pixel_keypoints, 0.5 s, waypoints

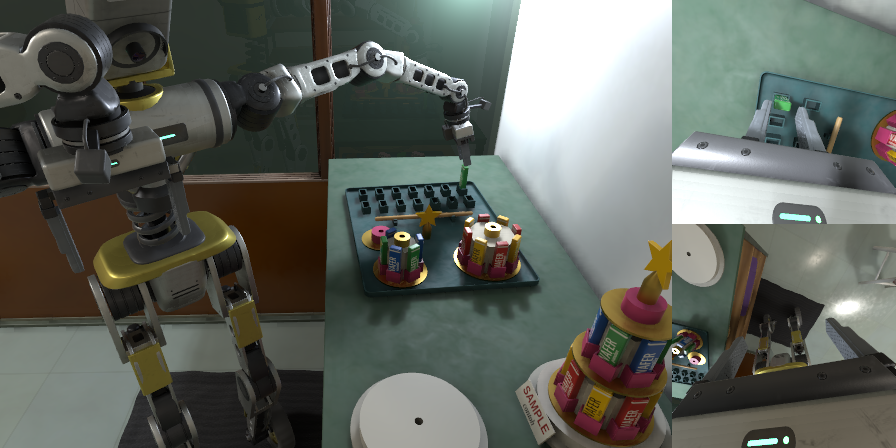R -237 19 536, 2 84 55, -82 33 -47, 110. L 372 -190 1336, 30 79 54, 5 55 -84, 35. Base. Camera 1525, -2 -84 -55

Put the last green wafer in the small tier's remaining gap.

L619358513628420513623408513 B500500500
